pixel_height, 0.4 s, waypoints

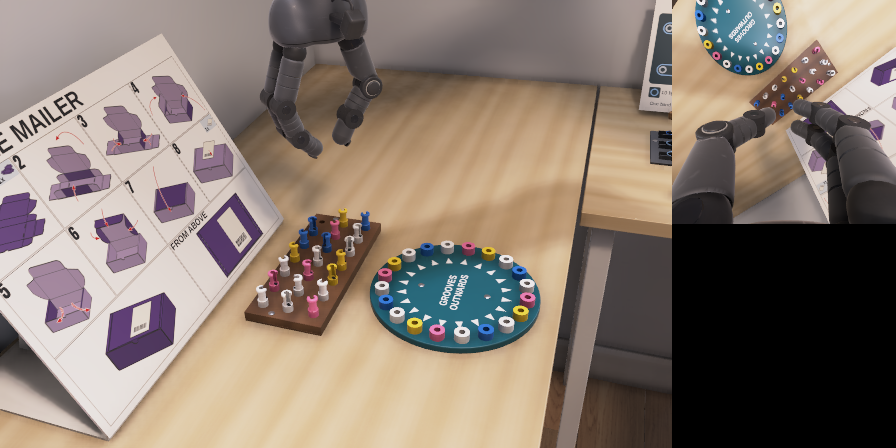R -31 352 767, -1 100 -4, -90 -3 -43, 21, tips 0 -22 177, 15 21 178, -15 21 178. Base. Camera 538, -3 53 85, 100 5 0

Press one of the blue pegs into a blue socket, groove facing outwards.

R301198074498526503501t500500500i500500500m500500500 B500500500
